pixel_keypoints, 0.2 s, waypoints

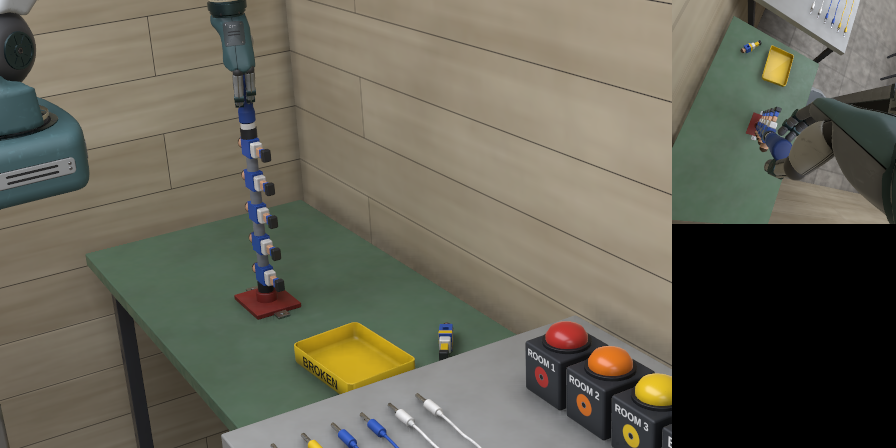R -159 -242 1950, -1 53 85, 13 84 -52, 43, tips 15 18 124, 21 76 125, 3 76 125. Base. Camera 1600, -8 -93 -37

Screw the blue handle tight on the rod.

R439212518395272496424310506t500497500i500503500m501504500 B500500500
